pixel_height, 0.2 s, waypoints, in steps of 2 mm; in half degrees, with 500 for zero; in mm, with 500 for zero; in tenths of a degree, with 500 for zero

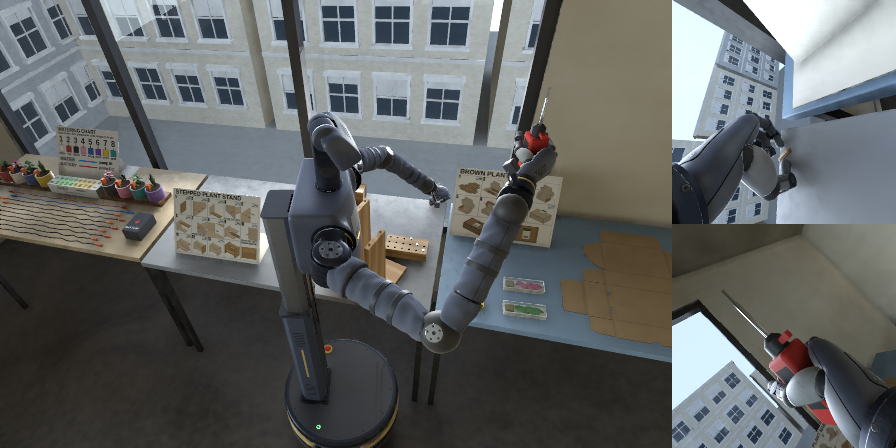R 411 600 930, -6 -8 100, 96 -28 4, 0, tips 24 33 125, 21 47 113, 6 33 95, -8 32 95, -26 44 104. L 387 1427 1674, -11 93 34, -95 0 -31, 10, tips 17 -29 106, 18 -65 107, 6 -43 74, -9 -40 66, -21 -39 60. Base. Camera 2225, -5 67 74, 100 8 0

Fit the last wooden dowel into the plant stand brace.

R525135813499501501500t496520495i498485491m501493483r502493490l509492494 L437202399500500501492t500495500i500507501m500500500r499500499l500500500 B500500500
